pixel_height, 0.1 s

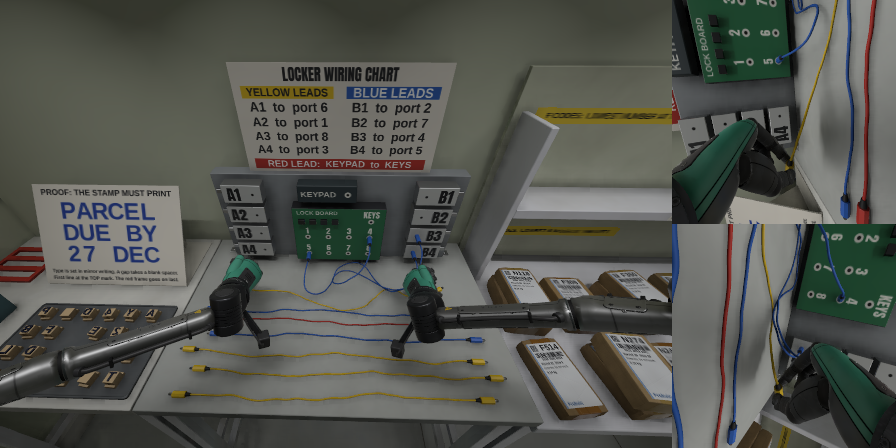R 246 550 411, 75 56 35, -47 8 88, 3, tips 15 33 124, 16 57 126, 6 44 68, -10 41 61, -22 40 55. L -255 528 426, -66 61 43, -51 5 -86, 2, tips 14 -34 125, 16 -57 127, 7 -44 69, -10 -41 61, -22 -40 55. Base. Head 0 36. Camera 609, 0 63 78, 100 0 0

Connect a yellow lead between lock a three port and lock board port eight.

R422290060496484497497t500504499i501496499m500500500r500500500l500500500 L236277097499517500498t501492498i501507498m500500500r500500500l500500500 B500500500 E501500
